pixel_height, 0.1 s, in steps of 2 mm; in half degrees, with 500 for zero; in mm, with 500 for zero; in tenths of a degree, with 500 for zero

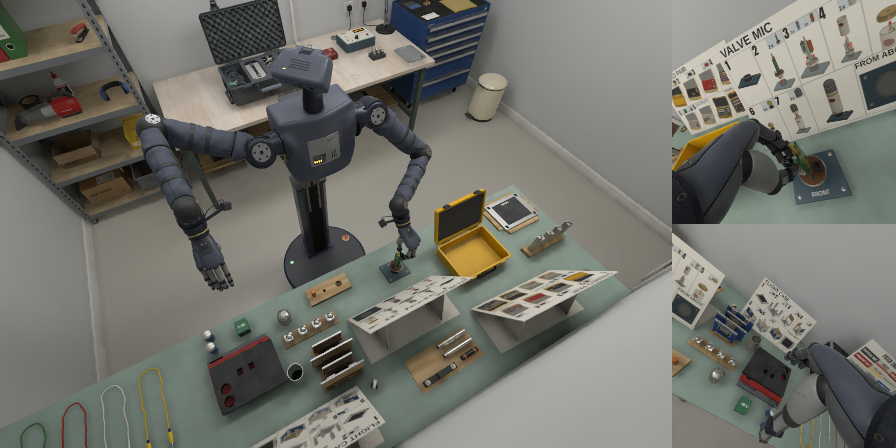R -373 928 479, 0 100 0, 46 0 -89, 96, tips 15 -12 123, 21 106 124, 4 106 125, -13 107 122, -28 104 102. L 246 1234 692, -13 98 -14, -64 2 77, 11, tips 15 -33 124, 25 -59 126, 6 -59 125, -10 -43 56, -22 -41 51. Base. Camera 2153, -2 82 57, 100 3 0

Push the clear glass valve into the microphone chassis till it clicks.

R223268612 L400255456500500498489t502487496i498509497m500505498r500500500l500500500 B500500500
